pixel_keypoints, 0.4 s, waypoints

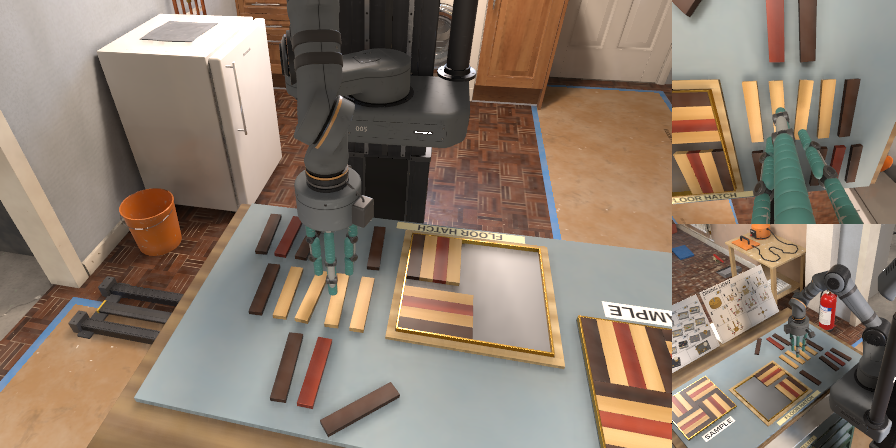R -5 88 834, 4 77 64, -88 33 -34, 47. Base. Camera 667, -4 -77 -64

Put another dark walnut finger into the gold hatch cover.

R426491520454568504417568534 B500500500
